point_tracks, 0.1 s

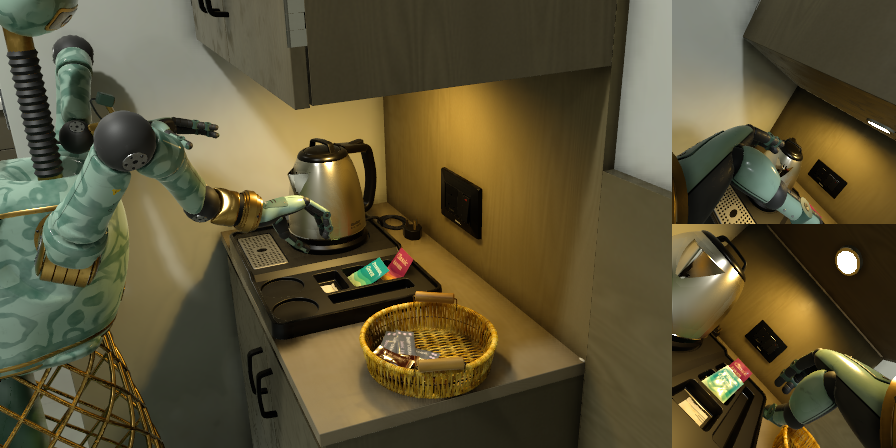R -37 24 1129, 54 69 48, 76 -64 6, 25, tips 12 20 105, 18 58 106, 3 58 105. L -234 -150 1187, 95 24 -19, -27 38 -88, 81, tips 13 10 103, 18 -89 104, 3 -89 105. Camera 582, -6 -92 -38
0: (269.7, 185.2, 1.072)
1: (302.1, 246.4, 1.128)
2: (323.1, 228.8, 1.131)
3: (0.012, 0.020, 0.105)
4: (0.018, 0.058, 0.106)
5: (0.003, 0.058, 0.105)
10: (137.1, 121.4, 1.210)
11: (185.9, 144.2, 1.142)
12: (212.1, 128.6, 1.231)
13: (0.013, 0.010, 0.103)
14: (0.018, -0.089, 0.104)
15: (0.003, -0.089, 0.105)

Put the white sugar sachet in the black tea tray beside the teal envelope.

0: (262.8, 183.2, 1.049)
1: (299.7, 243.9, 1.105)
2: (320.1, 225.1, 1.107)
5: (0.004, 0.058, 0.105)
10: (137.2, 121.6, 1.209)
11: (186.1, 144.4, 1.142)
12: (212.2, 128.8, 1.231)
